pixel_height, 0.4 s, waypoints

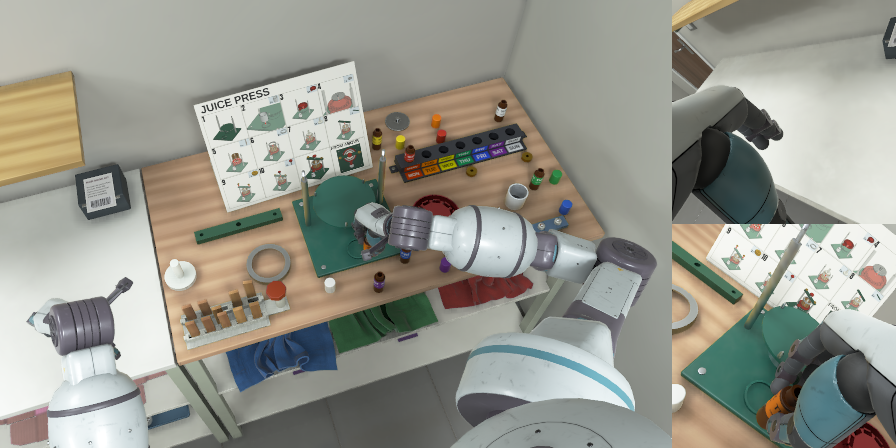R 64 1273 749, -1 100 -1, -43 0 90, 18, tips 22 40 153, 33 79 154, 8 78 154. L -511 1115 448, 0 100 0, 91 0 -41, 119, tips 21 13 152, 30 -130 154, 6 -130 154. Base. Camera 1406, -1 84 54, 100 1 0

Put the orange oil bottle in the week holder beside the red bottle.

R408197132501509499486t501510497i499495498m500495498 L081337291500500500500t500500500
